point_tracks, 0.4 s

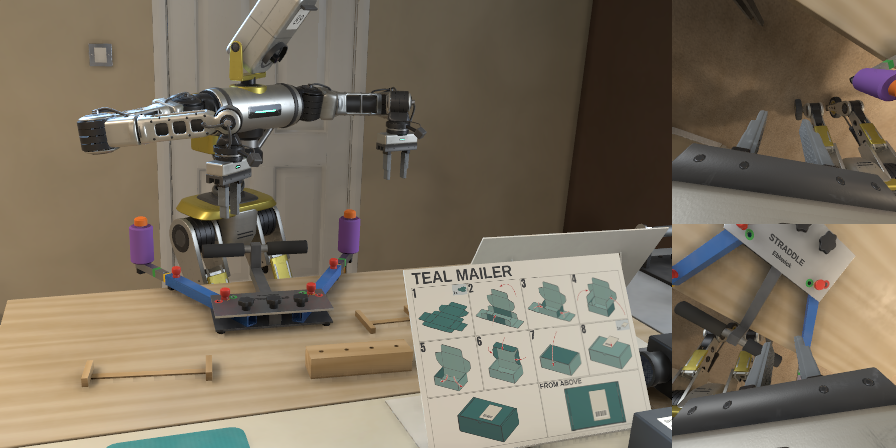R -244 -30 1673, -3 96 28, -47 23 -85, 29. L 170 -143 2102, -3 96 28, -86 11 -49, 46. Base. Camera 670, 4 -96 -28
0: (228.1, 158.6, 1.639)
1: (235.0, 207.7, 1.694)
2: (222.2, 212.4, 1.652)
10: (396.5, 132.2, 2.068)
11: (384.6, 174.5, 2.086)
12: (403.4, 172.6, 2.118)
base: (0.000, 0.000, 0.000)

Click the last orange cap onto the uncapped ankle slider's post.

0: (228.4, 158.5, 1.639)
1: (234.9, 207.6, 1.694)
2: (222.2, 212.3, 1.652)
10: (398.9, 132.0, 2.077)
11: (387.2, 174.2, 2.094)
12: (405.5, 172.3, 2.128)
